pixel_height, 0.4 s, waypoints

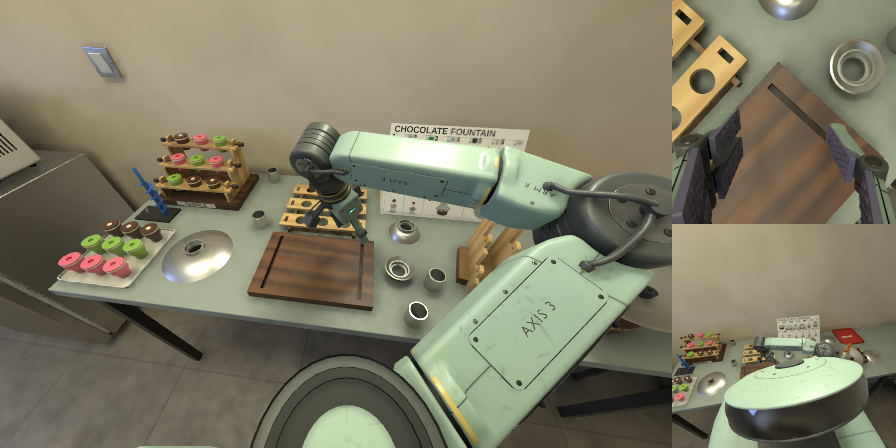R 41 403 383, 29 93 21, 57 0 -82, 70. Base. Camera 550, 0 71 70, 100 0 0

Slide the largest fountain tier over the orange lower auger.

R294229128494495508500 B500500500
